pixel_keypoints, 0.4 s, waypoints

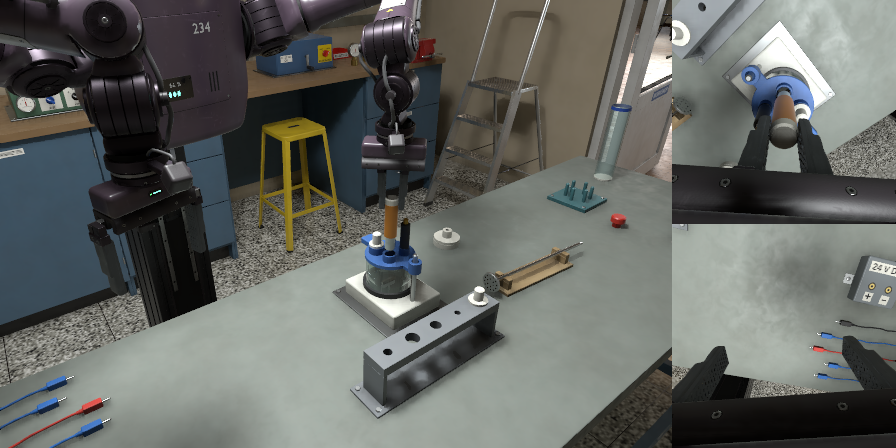R -229 50 630, 1 88 48, -61 39 -69, 110. L 105 -41 907, 2 88 48, -99 -7 16, 25. Base. Camera 650, -2 -88 -48

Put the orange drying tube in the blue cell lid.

R306429500 L556384506549475503559476507 B500500500
